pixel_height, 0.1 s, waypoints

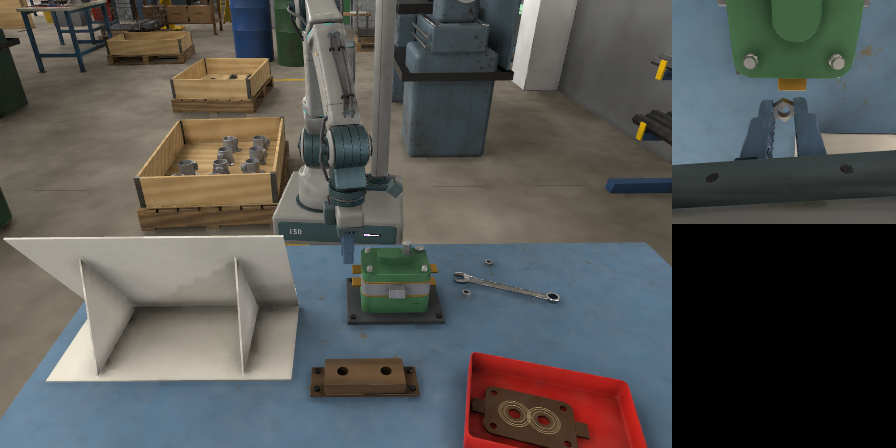R 17 519 765, 0 100 0, 9 0 -100, 16. Base. Camera 635, -1 51 86, 100 1 0

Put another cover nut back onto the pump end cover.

R365249145500407500484 B499500500
